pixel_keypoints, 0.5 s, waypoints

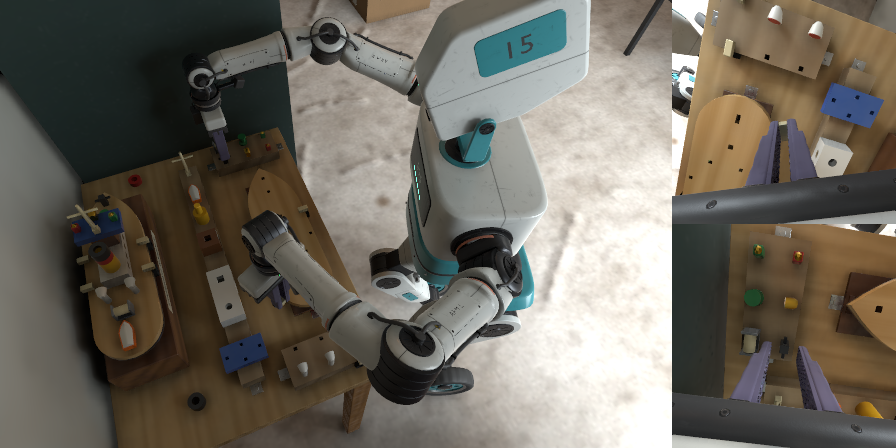R -307 -201 1232, 0 54 84, 38 78 -50, 35. L -117 158 961, 0 55 84, -65 63 -42, 11. Base. Camera 1011, 0 -54 -84

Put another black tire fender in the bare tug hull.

R376339500 L422492571428542565429530562 B500500500
